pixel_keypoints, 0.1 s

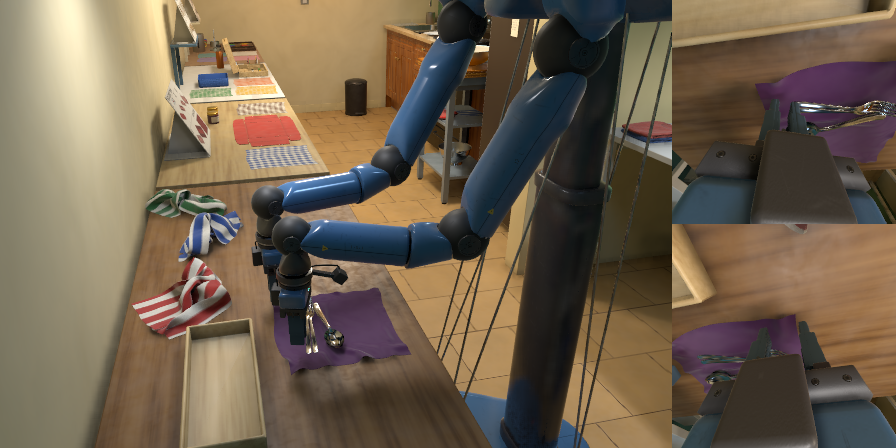R -142 156 1311, 2 91 42, -20 -41 89, 42. L -76 225 1132, 2 91 42, 9 -42 90, 15. Base. Camera 1540, -2 -91 -42

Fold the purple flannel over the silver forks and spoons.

R435531498440609498438589498 L457595497460663497459679497 B500500500
